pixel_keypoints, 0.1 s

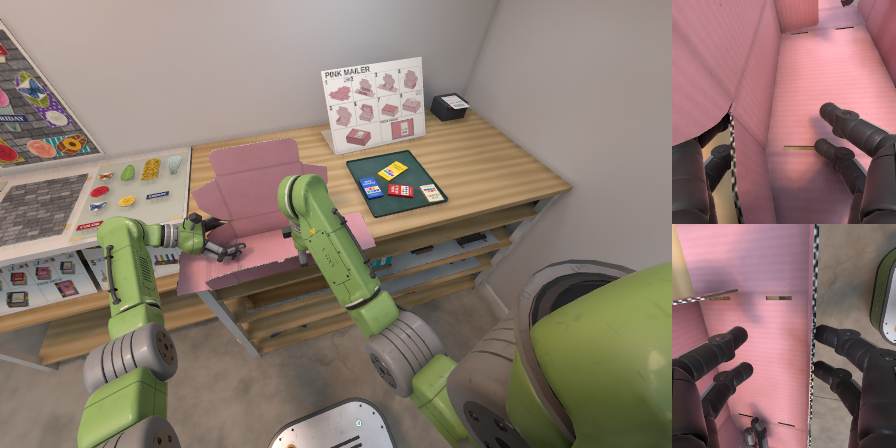R -76 62 704, -8 44 90, 26 88 -41, 56, tips 19 -38 146, 18 33 146, -18 33 146, -18 -38 147. L -284 39 762, 77 6 64, 33 82 -47, 60, tips 18 38 146, 18 -38 147, -18 -38 146, -18 37 146. Base. Head -19 50. Camera 1463, 0 -65 -76

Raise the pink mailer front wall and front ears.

R497510516490516516498559513t500499501i500503501m500499500r500500500 L356521509404538514399509504t500500500i500505499m500500500r500509501 B500500500 E500500
